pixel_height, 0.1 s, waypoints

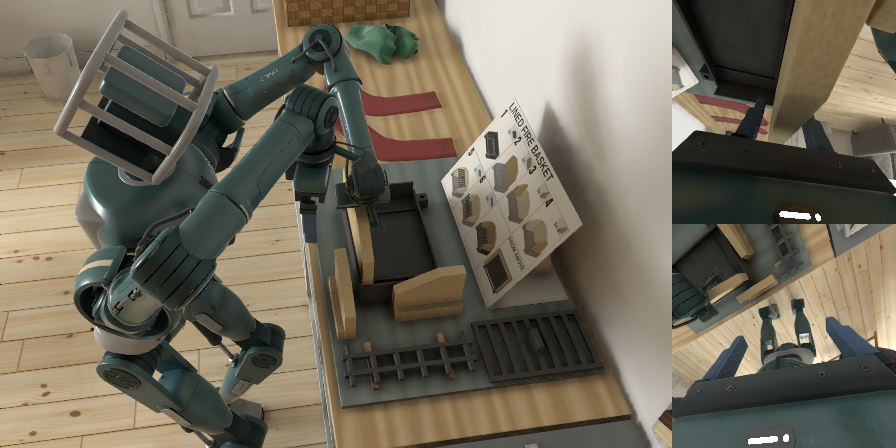R -41 782 744, 0 100 0, -13 0 -99, 110. L 37 1047 1011, -8 85 52, -99 -1 -14, 50. Base. Camera 1225, -1 74 67, 100 1 0

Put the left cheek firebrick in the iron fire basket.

R316208443 L356201187500500500500 B500500500
